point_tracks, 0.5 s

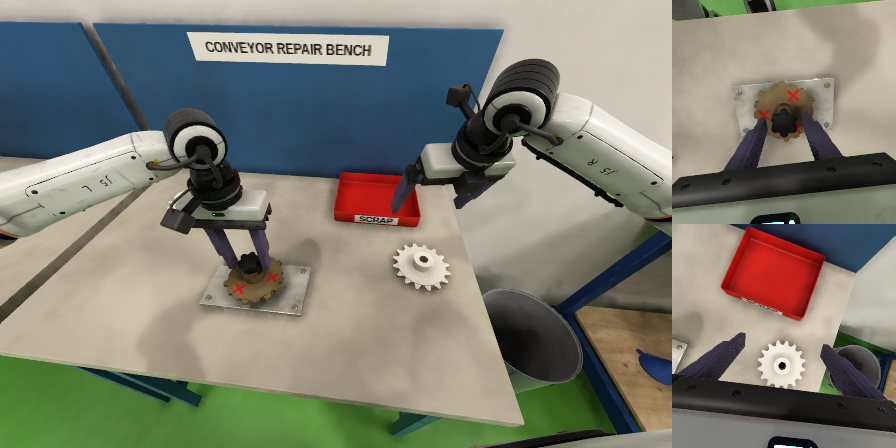R 192 -42 511, -4 37 93, 99 -7 8, 128. L -175 76 491, 0 71 71, -100 -3 4, 58. Base. Head -9 45. Camera 497, 0 -71 -71
0: (455.6, 170.2, 0.400)
1: (392.2, 205.3, 0.505)
2: (460.6, 200.7, 0.517)
10: (229.6, 217.7, 0.406)
11: (229.0, 260.0, 0.493)
12: (267.3, 261.4, 0.490)
base: (0.000, 0.000, 0.000)
head: (-0.149, 0.785)

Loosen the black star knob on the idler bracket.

10: (229.5, 217.6, 0.407)
11: (236.5, 258.8, 0.495)
12: (259.8, 262.6, 0.488)
